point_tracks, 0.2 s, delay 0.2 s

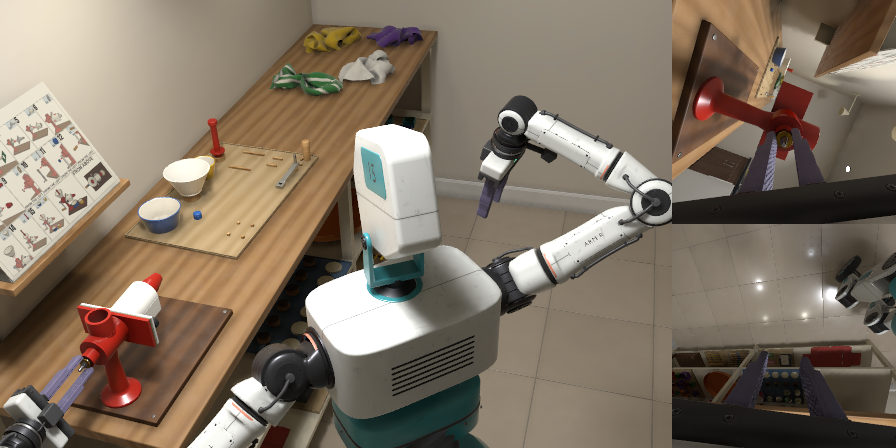R 336 -45 1698, -6 64 76, -56 61 -56, 48. L -518 292 1568, 30 -54 78, -53 -78 -34, 23. Base. Camera 1264, -7 -82 -56
0: (500.5, 164.3, 1.606)
1: (495.1, 193.4, 1.717)
2: (481.0, 211.9, 1.678)
10: (45.0, 410.2, 1.474)
11: (73.0, 359.1, 1.561)
12: (86.8, 374.3, 1.576)
base: (0.000, 0.000, 0.000)

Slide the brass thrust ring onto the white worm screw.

0: (500.5, 164.2, 1.605)
1: (495.0, 193.4, 1.716)
2: (481.0, 211.9, 1.678)
10: (47.0, 408.1, 1.479)
11: (76.0, 358.6, 1.567)
12: (87.2, 371.1, 1.579)
